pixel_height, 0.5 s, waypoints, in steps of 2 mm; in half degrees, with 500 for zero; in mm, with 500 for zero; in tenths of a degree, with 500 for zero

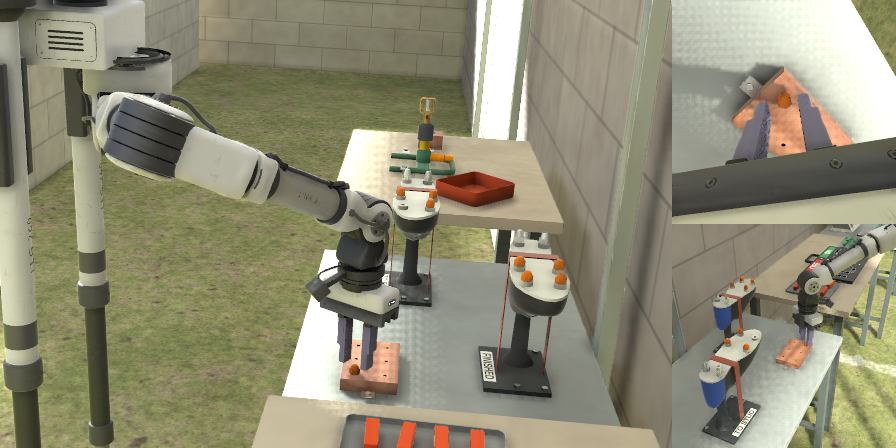R 64 656 1302, 0 100 0, -81 0 58, 29. Base. Camera 1390, 2 32 95, 100 -5 0

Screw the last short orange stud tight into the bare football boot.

R355363361500500500471 B500500500
